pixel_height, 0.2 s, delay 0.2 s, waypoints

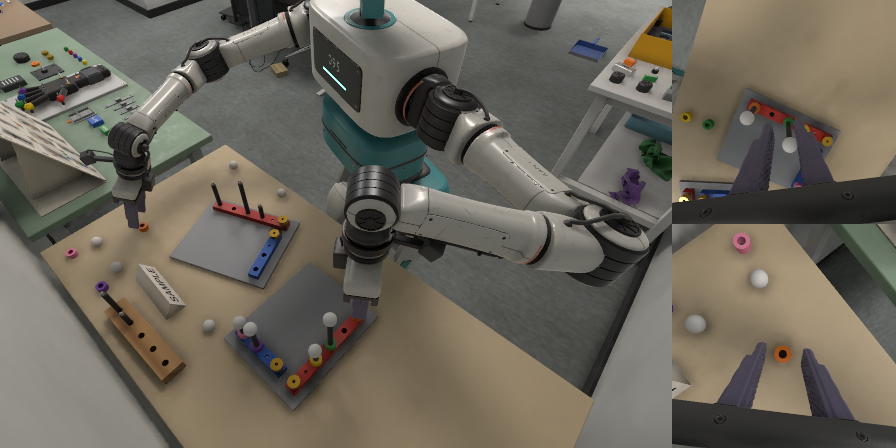R -523 750 643, -31 95 -1, -2 0 100, 45. L 42 578 301, 0 100 0, -15 0 -99, 26. Base. Camera 804, 0 77 63, 100 0 0

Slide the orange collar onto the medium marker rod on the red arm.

R139220033 L359302226500500501500 B500500500
